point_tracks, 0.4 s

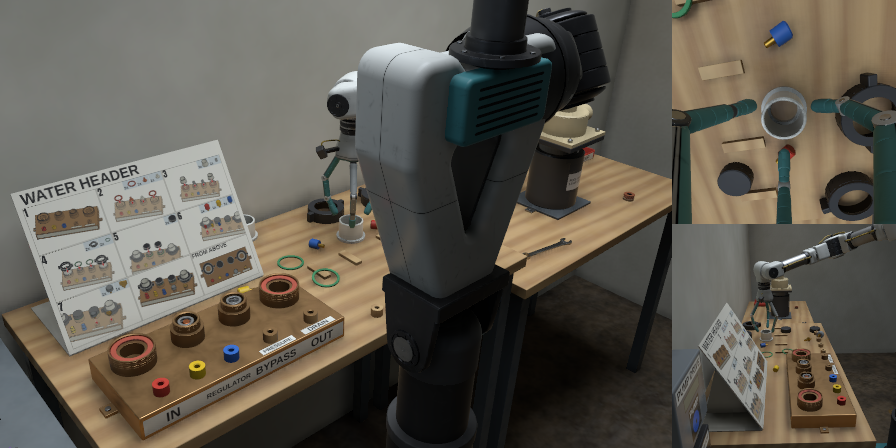R 36 -23 1598, -1 89 46, -2 -46 89, 72, tips 0 -42 200, 36 21 200, -36 21 200. Base. Camera 787, 1 -88 -47
0: (351.5, 165.3, 1.542)
1: (351.3, 222.3, 1.557)
2: (349.6, 204.6, 1.638)
3: (0.000, -0.042, 0.200)
4: (0.036, 0.021, 0.200)
5: (-0.036, 0.021, 0.200)
base: (0.000, 0.000, 0.000)

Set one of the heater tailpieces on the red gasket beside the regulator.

0: (351.0, 174.7, 1.552)
1: (350.9, 231.3, 1.567)
2: (349.1, 212.9, 1.648)
3: (0.000, -0.043, 0.200)
4: (0.037, 0.021, 0.200)
5: (-0.037, 0.022, 0.200)
